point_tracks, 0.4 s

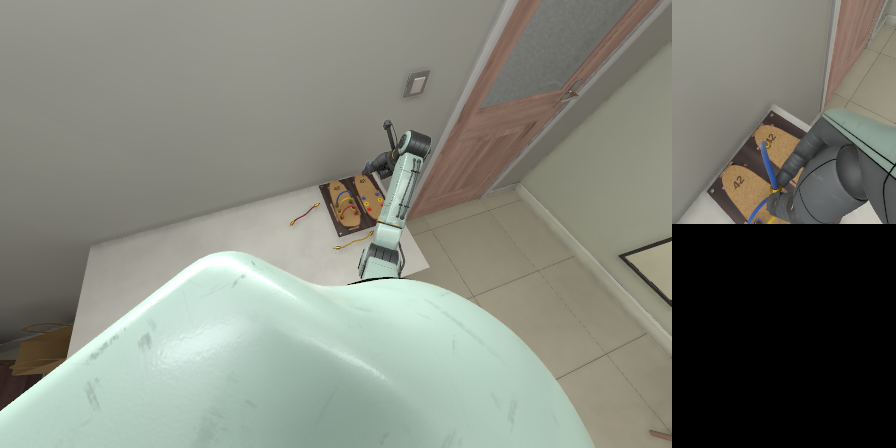R 124 -204 866, -71 25 66, 62 -20 75, 0, tips 20 43 148, 22 71 150, 8 54 76, -13 52 68. Base. Head 43 60. Camera 1721, 0 -50 -87
0: (394.8, 156.6, 0.787)
1: (365.8, 170.3, 0.858)
2: (368.5, 170.2, 0.873)
3: (0.020, 0.043, 0.148)
4: (0.022, 0.071, 0.150)
5: (0.008, 0.054, 0.076)
6: (-0.013, 0.052, 0.068)
base: (0.000, 0.000, 0.000)
head: (0.742, 1.049)

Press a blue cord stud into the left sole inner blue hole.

0: (401.2, 174.0, 0.790)
1: (373.0, 173.4, 0.873)
2: (376.4, 174.2, 0.886)
3: (0.021, 0.051, 0.146)
4: (0.022, 0.062, 0.147)
